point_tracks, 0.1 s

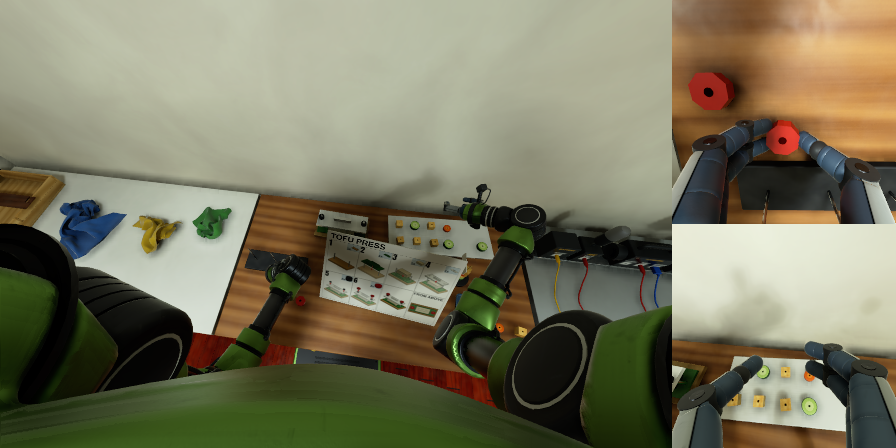R 409 -68 849, -4 -31 95, 100 -4 2, 45, tips 0 -32 145, 12 31 147, -12 31 147. L -189 227 942, 1 48 88, -97 -21 12, 25, tips 0 21 144, 12 -21 146, -12 -21 146. Base. Camera 956, 0 -48 -88
0: (476.1, 212.3, 0.735)
1: (446.4, 203.1, 0.849)
2: (465.4, 202.3, 0.850)
3: (0.000, -0.032, 0.145)
4: (0.012, 0.031, 0.147)
5: (-0.012, 0.031, 0.147)
10: (278.1, 274.2, 0.836)
11: (279.0, 282.3, 0.944)
12: (290.3, 285.2, 0.939)
13: (0.000, 0.021, 0.144)
14: (0.012, -0.021, 0.146)
15: (-0.012, -0.021, 0.146)
base: (0.000, 0.000, 0.000)

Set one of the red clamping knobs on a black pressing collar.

0: (476.1, 212.3, 0.735)
1: (446.3, 203.1, 0.849)
2: (465.4, 202.4, 0.850)
10: (277.7, 273.7, 0.830)
11: (280.5, 282.3, 0.938)
12: (288.2, 284.3, 0.934)
13: (0.000, 0.004, 0.137)
14: (0.012, -0.006, 0.141)
15: (-0.012, -0.005, 0.140)
